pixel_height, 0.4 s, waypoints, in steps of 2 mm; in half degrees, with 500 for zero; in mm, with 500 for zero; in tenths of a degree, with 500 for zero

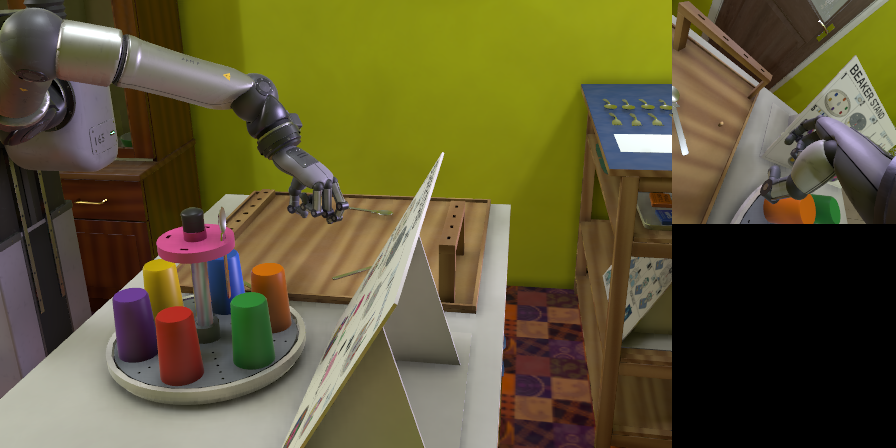R -45 396 1020, -2 100 0, 81 1 -59, 22, tips 13 15 90, 14 63 91, 5 37 62, -9 34 55. Base. Camera 1336, -2 37 93, 100 4 0

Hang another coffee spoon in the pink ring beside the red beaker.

R378250420497542496499t500500500i500501500m500500501r500500501 B500500500
